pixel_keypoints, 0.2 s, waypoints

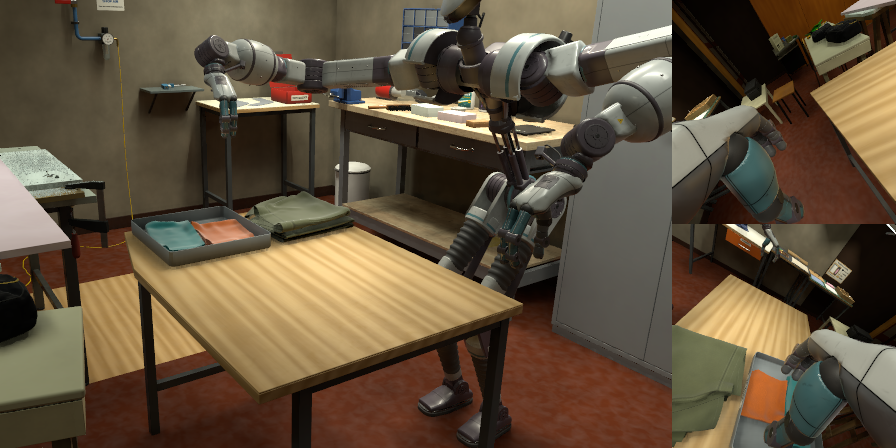R -338 -296 1995, -3 95 31, 33 30 -89, 81, tips 21 7 153, 30 108 155, 6 109 155. L 372 57 1271, -10 96 25, 77 -8 63, 80, tips 21 -8 153, 30 -108 155, 5 -108 155. Base. Camera 1372, 3 -95 -31

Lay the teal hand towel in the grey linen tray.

done
